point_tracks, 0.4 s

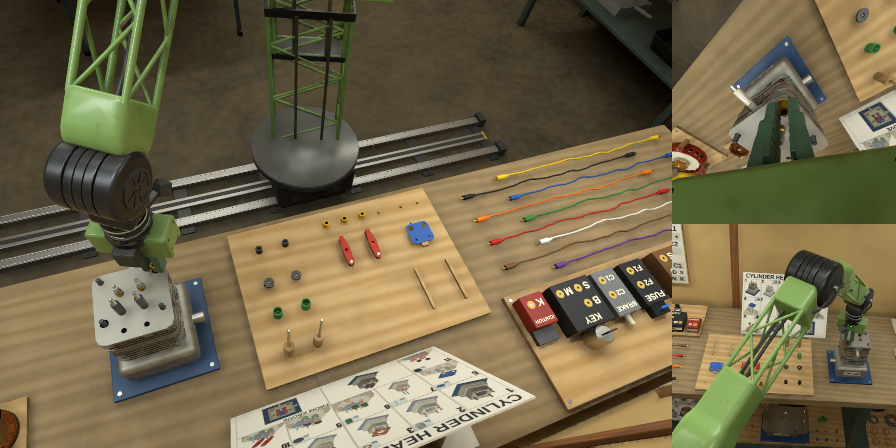R -303 73 717, -9 52 85, 99 9 5, 12. Base. Camera 864, 9 -53 -85
0: (132.6, 230.3, 0.615)
1: (145.4, 265.7, 0.716)
2: (164.8, 267.3, 0.718)
base: (0.000, 0.000, 0.000)

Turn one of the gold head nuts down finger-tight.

0: (132.5, 230.5, 0.615)
1: (140.5, 265.8, 0.715)
2: (169.1, 268.1, 0.718)
